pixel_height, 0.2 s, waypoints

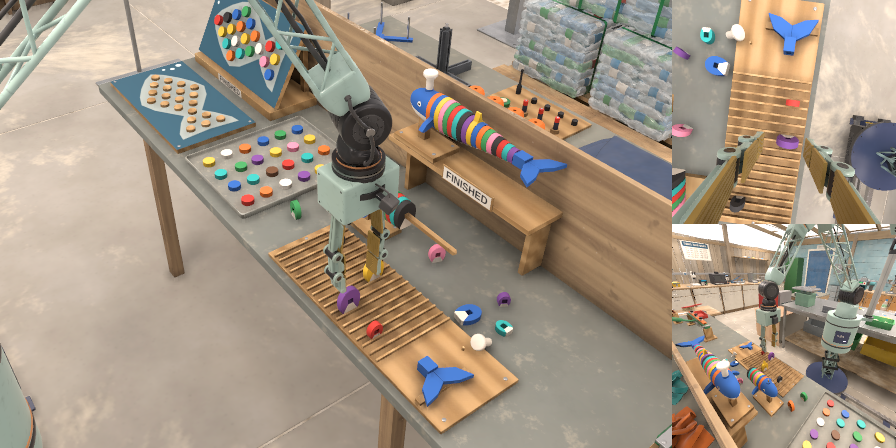R 40 911 974, 1 100 2, -81 1 -59, 69. Base. Camera 1027, 0 63 77, 100 0 0

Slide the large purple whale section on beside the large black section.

R353279096498500501500 B500500500
